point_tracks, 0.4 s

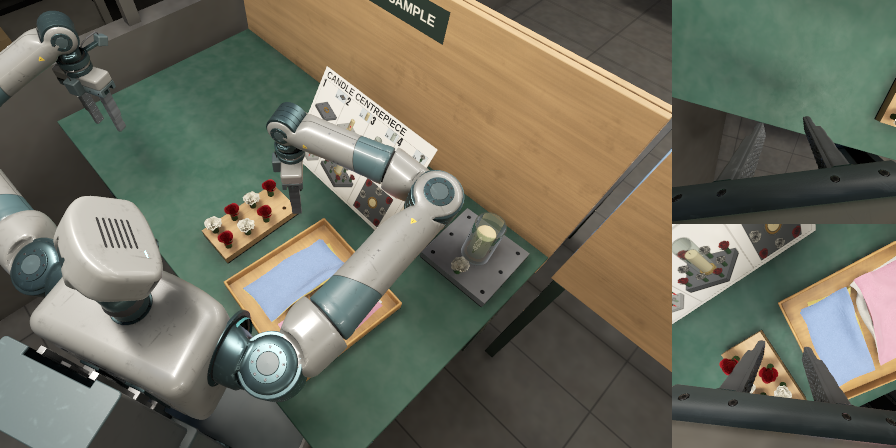R -101 -67 1132, 0 55 84, 4 84 -54, 60. L -602 -272 1167, -1 54 84, 92 33 -20, 61. Base. Camera 1078, 1 -54 -84
0: (292.1, 166.6, 1.031)
1: (295.9, 184.7, 1.154)
2: (295.8, 209.8, 1.110)
10: (87.1, 83.9, 1.066)
11: (120.7, 124.7, 1.158)
12: (95.6, 116.1, 1.175)
base: (0.000, 0.000, 0.000)

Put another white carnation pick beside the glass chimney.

0: (261.5, 159.6, 1.057)
1: (269.1, 177.9, 1.179)
2: (266.1, 202.2, 1.136)
10: (87.1, 83.9, 1.066)
11: (120.7, 124.7, 1.159)
12: (95.7, 116.1, 1.175)
